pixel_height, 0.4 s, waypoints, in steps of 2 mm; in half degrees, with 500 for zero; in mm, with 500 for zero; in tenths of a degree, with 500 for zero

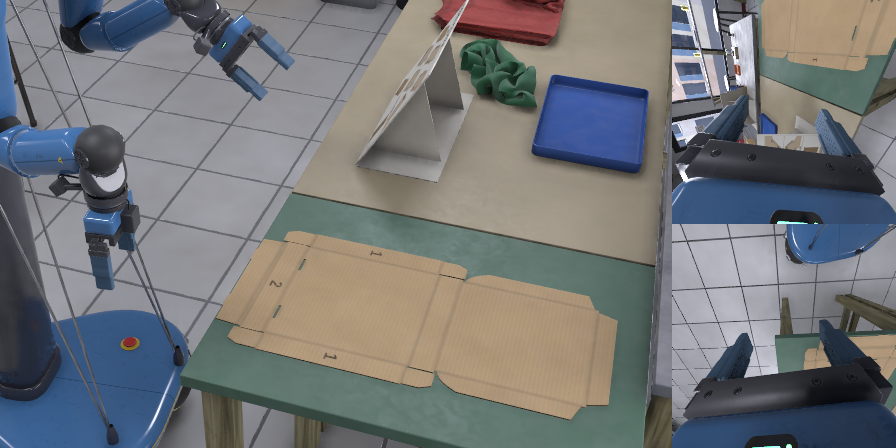R -339 1027 1240, 0 100 0, 17 0 99, 94. L -97 888 1636, 76 58 -29, -51 81 28, 94. Base. Camera 1999, 2 60 80, 100 -3 0

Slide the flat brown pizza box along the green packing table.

R115260486500500500500 L272076555500500500500 B478446433
